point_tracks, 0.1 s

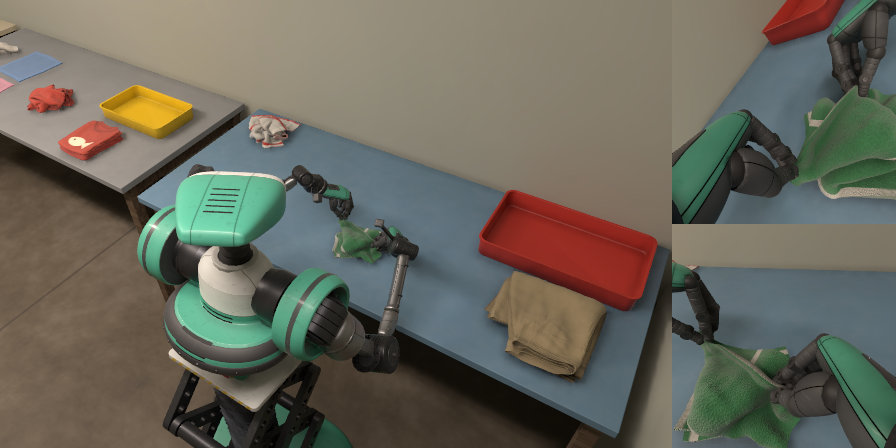R 130 64 1754, -56 34 76, 49 -60 63, 0, tips 16 38 126, 22 54 127, 3 51 127, -12 47 122, -28 49 109. L 25 -29 1817, 14 75 65, -95 29 -12, 0, tips 18 -39 124, 21 -51 126, 9 -52 126, -12 -47 122, -28 -49 109. Base. Camera 1296, -3 -73 -68
0: (398.5, 230.7, 1.663)
1: (373.3, 244.5, 1.747)
2: (376.0, 240.7, 1.760)
3: (0.016, 0.038, 0.126)
4: (0.022, 0.054, 0.127)
5: (0.003, 0.051, 0.127)
6: (-0.012, 0.047, 0.122)
7: (-0.028, 0.049, 0.109)
10: (337.4, 186.7, 1.739)
11: (339.6, 215.4, 1.816)
12: (345.2, 213.7, 1.818)
13: (0.018, -0.039, 0.124)
14: (0.021, -0.051, 0.126)
15: (0.009, -0.052, 0.126)
16: (-0.012, -0.047, 0.122)
17: (-0.028, -0.049, 0.109)
base: (0.000, 0.000, 0.000)

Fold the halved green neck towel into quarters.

0: (397.9, 224.2, 1.644)
1: (374.8, 239.6, 1.732)
2: (377.5, 235.6, 1.744)
3: (0.022, 0.086, 0.096)
4: (0.019, 0.026, 0.112)
5: (0.006, 0.035, 0.117)
7: (-0.027, 0.050, 0.109)
10: (335.5, 184.3, 1.726)
11: (338.7, 212.9, 1.804)
12: (344.1, 210.7, 1.808)
13: (0.022, -0.081, 0.099)
14: (0.019, -0.025, 0.112)
15: (0.005, -0.039, 0.118)
